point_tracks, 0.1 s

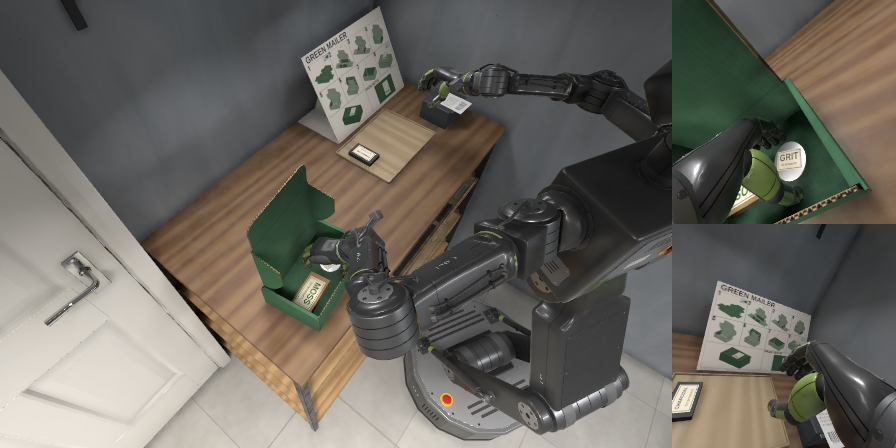R 271 -383 1128, -40 33 86, -34 -92 19, 45, tips 15 17 124, 21 76 125, 4 77 125, -12 77 122, -27 79 109. L -20 107 1015, 0 58 81, 88 38 -27, 74, tips 15 -2 124, 21 -91 126, 4 -91 125, -13 -92 121, -27 -93 108. Base. Camera 1770, 0 -58 -82
0: (452.3, 67.6, 1.025)
1: (429.9, 104.3, 1.121)
2: (421.4, 85.8, 1.134)
3: (0.015, 0.017, 0.124)
4: (0.021, 0.076, 0.125)
5: (0.004, 0.077, 0.125)
6: (-0.012, 0.077, 0.122)
7: (-0.027, 0.079, 0.109)
10: (326.9, 238.1, 0.918)
11: (343.0, 269.9, 1.002)
12: (312.5, 255.6, 1.028)
13: (0.015, -0.002, 0.124)
14: (0.021, -0.091, 0.126)
15: (0.004, -0.091, 0.125)
16: (-0.013, -0.092, 0.121)
17: (-0.027, -0.093, 0.108)
base: (0.000, 0.000, 0.000)

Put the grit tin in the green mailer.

0: (452.3, 67.7, 1.025)
1: (429.9, 104.4, 1.121)
2: (421.3, 85.8, 1.134)
10: (327.1, 231.7, 0.893)
11: (343.4, 264.6, 0.978)
12: (312.4, 250.1, 1.003)
13: (0.015, -0.003, 0.124)
15: (0.004, -0.092, 0.124)
16: (-0.012, -0.091, 0.122)
